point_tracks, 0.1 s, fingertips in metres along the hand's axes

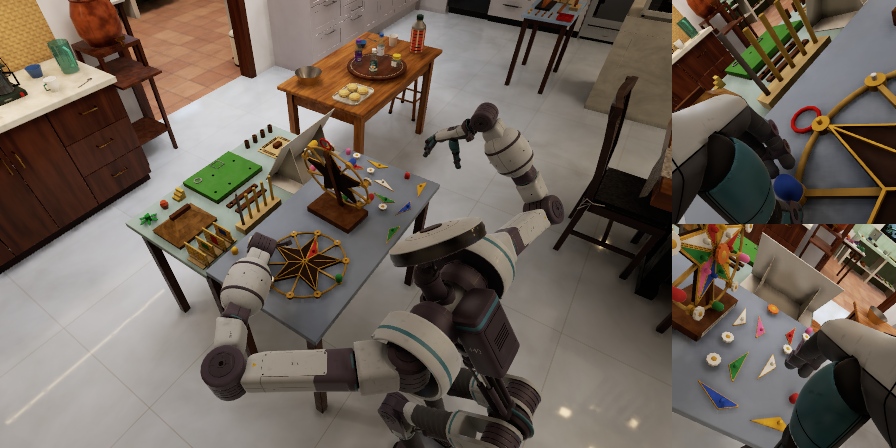R 436 -268 1648, 2 70 71, -79 -43 44, 119, tips 21 -14 152, 30 130 154, 6 130 155. L -295 141 1617, -2 67 75, 48 66 -58, 37, tips 22 -29 153, 34 -86 155, 9 -87 154. Base. Camera 2085, -2 -70 -71
0: (446.4, 132.6, 1.562)
1: (456.7, 164.0, 1.617)
2: (426.1, 151.8, 1.679)
3 thumb: (0.021, -0.014, 0.152)
4 index: (0.030, 0.130, 0.154)
5 middle: (0.006, 0.130, 0.155)
10: (258.0, 239.0, 1.527)
11: (264.3, 263.0, 1.600)
12: (259.1, 253.0, 1.633)
13 thumb: (0.022, -0.029, 0.153)
14 index: (0.034, -0.086, 0.155)
15 middle: (0.009, -0.087, 0.154)
base: (0.000, 0.000, 0.000)

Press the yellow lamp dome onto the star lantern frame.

10: (257.2, 236.3, 1.515)
11: (263.8, 261.0, 1.587)
12: (258.1, 250.1, 1.623)
13 thumb: (0.022, -0.027, 0.153)
14 index: (0.034, -0.089, 0.155)
15 middle: (0.009, -0.090, 0.154)
